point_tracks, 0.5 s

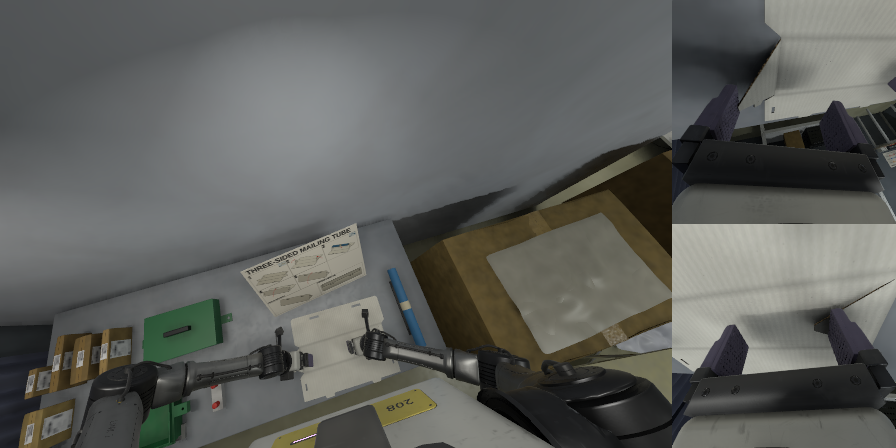R 101 456 864, -14 41 90, 96 -18 23, 94. L -140 502 807, 33 51 79, 94 -30 -19, 94. Base. Camera 1000, 0 -38 -93
0: (369.8, 343.4, 0.756)
1: (347.1, 345.6, 0.851)
2: (374.6, 336.7, 0.877)
10: (278.8, 361.5, 0.712)
11: (310.8, 359.3, 0.797)
12: (282.2, 365.1, 0.818)
base: (0.000, 0.000, 0.000)

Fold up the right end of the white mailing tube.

0: (370.4, 343.3, 0.761)
1: (347.1, 345.9, 0.854)
2: (374.2, 336.8, 0.883)
10: (302.0, 367.5, 0.691)
11: (328.3, 354.2, 0.797)
12: (298.5, 362.3, 0.808)
